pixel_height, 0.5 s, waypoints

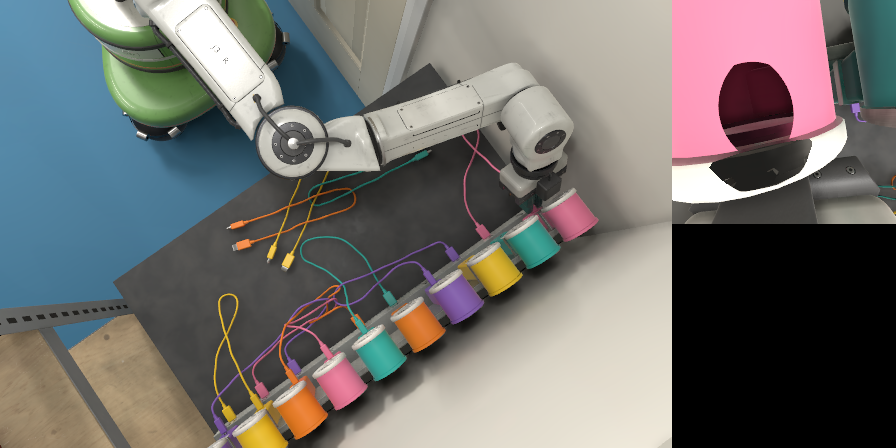R 337 986 137, 25 90 -36, -82 -1 -58, 10. Base. Camera 1124, 0 100 10, 100 0 0

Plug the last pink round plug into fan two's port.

R534207138498500497490 B500500500
